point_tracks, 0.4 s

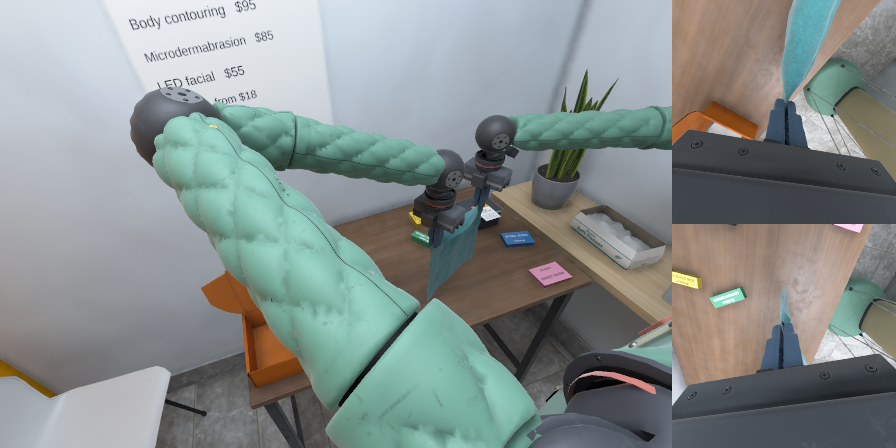R 407 -59 901, 11 76 64, 66 42 -62, 2. L 251 45 807, 12 76 64, 66 42 -63, 2. Base. Camera 856, -12 -76 -64
0: (486.9, 165.0, 0.825)
1: (475.0, 200.7, 0.908)
2: (482.5, 203.7, 0.894)
10: (438.1, 202.6, 0.731)
11: (437.7, 242.6, 0.800)
12: (430.3, 238.7, 0.814)
base: (0.000, 0.000, 0.000)

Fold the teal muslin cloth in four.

0: (490.4, 167.2, 0.818)
1: (478.0, 202.6, 0.903)
2: (486.5, 206.3, 0.887)
10: (439.2, 203.9, 0.729)
11: (438.3, 243.8, 0.798)
12: (431.7, 240.1, 0.811)
